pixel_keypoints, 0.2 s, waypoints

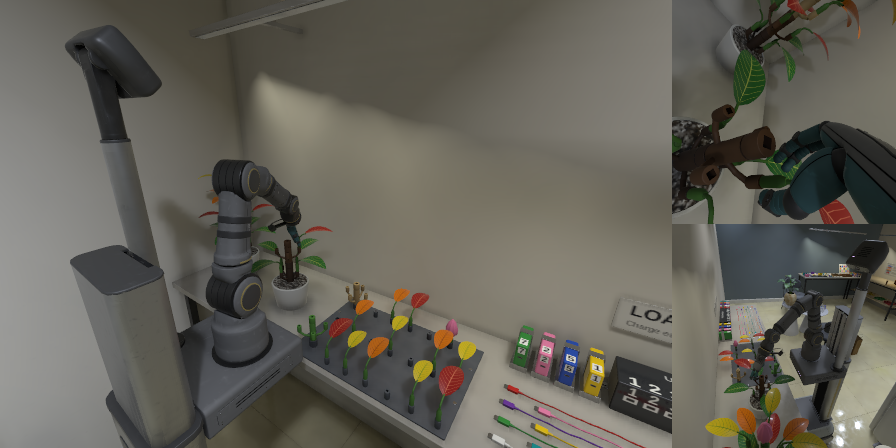R -144 67 1187, 30 87 40, -28 -32 91, 30, tips 13 18 104, 20 61 105, 6 60 105. Base. Camera 715, -2 -94 -34

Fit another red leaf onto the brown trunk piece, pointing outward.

R451469489463517484461507493t500500500i500500500m500501500 B500500500
